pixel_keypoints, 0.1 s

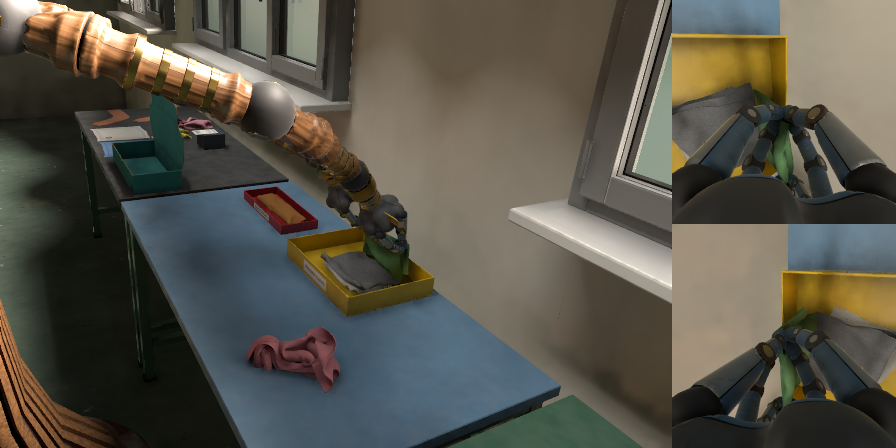R 182 55 1575, 49 63 60, -85 21 48, 0, tips 0 -5 182, 12 2 182, 0 15 179, -18 1 179. L 90 -14 1726, 49 63 60, 18 -75 64, 3, tips 0 8 179, 11 -2 179, 1 -14 178, -15 1 177. Base. Camera 808, 6 -91 -40

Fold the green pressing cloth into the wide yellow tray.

R539491497561532497555534497t500512494i482498490m499488493r512499493 L505456497524494495523499499t500493495i487503492m499511494r509499495
